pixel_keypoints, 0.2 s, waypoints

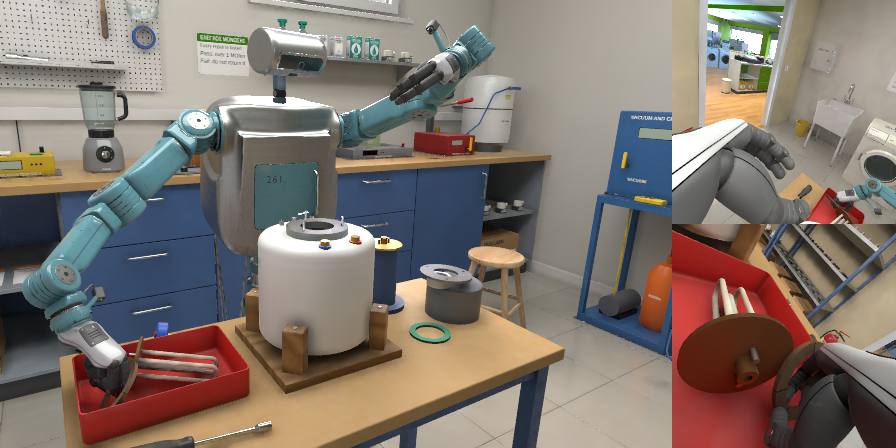R -399 303 840, -2 97 26, 88 14 -46, 2, tips 18 33 107, 18 56 109, 6 45 63. L 119 -248 914, -83 54 13, -2 -26 97, 36, tips 15 -21 125, 24 -72 125, 6 -72 125. Base. Camera 1243, 3 -97 -26

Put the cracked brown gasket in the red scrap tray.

R270681508274769506280774509t500503498i501497499m500500500 L614253500558307503563307497t500500500i500500500m500500500 B500500500
